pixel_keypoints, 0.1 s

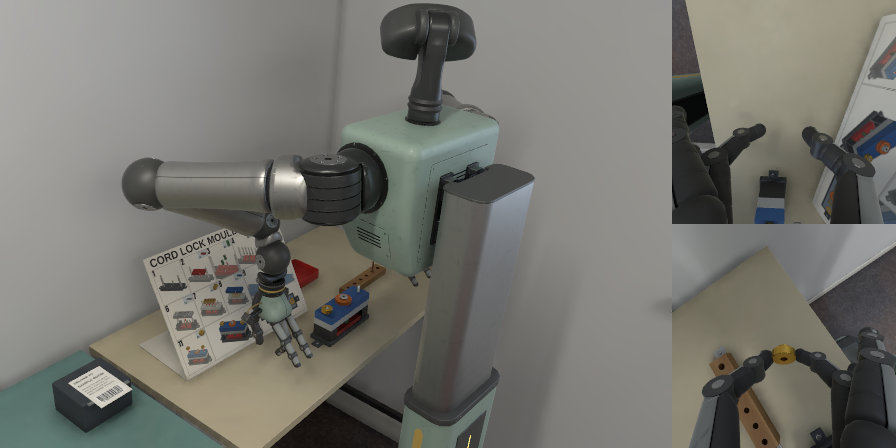R 209 114 1881, 33 72 61, 41 47 -78, 22, tips 0 -21 145, 23 87 141, 0 19 146, -23 84 143. L -156 281 1509, -8 90 43, -80 -32 51, 42, tips 0 30 145, 23 -102 129, 0 -29 147, -23 -100 131. Base. Camera 1018, 8 -90 -44

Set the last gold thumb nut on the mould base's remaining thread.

R554514489562557485569561492t500510497i500500500m500485495r500505496 L435613500422668501444686499t500500500i500500500m500500500r500497497 B500500500
